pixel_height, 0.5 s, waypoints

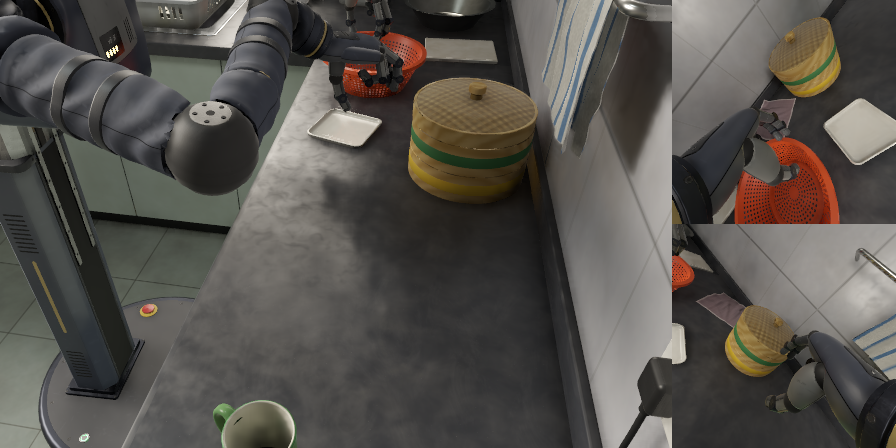R 56 428 877, 29 95 11, 89 -31 33, 70, tips 15 4 124, 23 89 126, 7 89 125, -10 40 66, -21 39 59. L 68 467 1261, 0 100 0, -85 0 52, 46, tips 15 -16 125, 24 -77 125, 6 -77 125, -10 -40 66, -21 -39 59. Base. Camera 648, 0 63 78, 100 0 0

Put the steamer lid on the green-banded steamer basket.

done
